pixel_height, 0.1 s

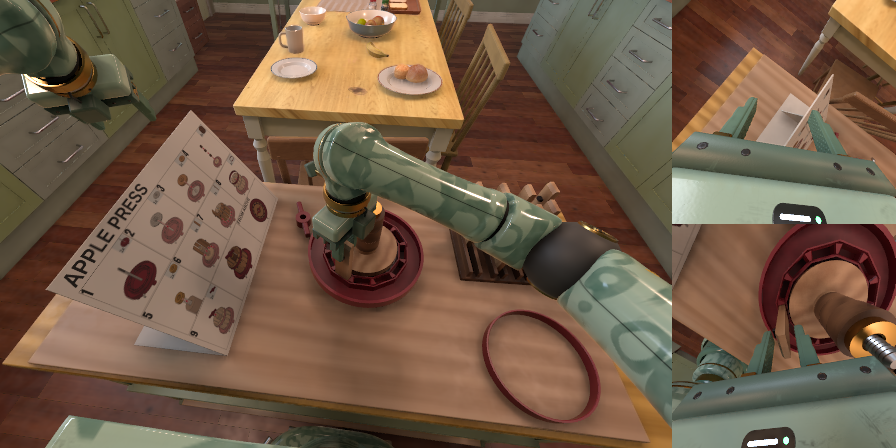R 16 432 286, 0 100 -1, 62 1 78, 30. L -365 263 442, -18 82 54, 95 -1 32, 72. Base. Head 7 52. Camera 597, 0 78 62, 100 0 0

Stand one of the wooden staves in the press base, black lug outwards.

R343246165500500500500 L123116334 B500500500
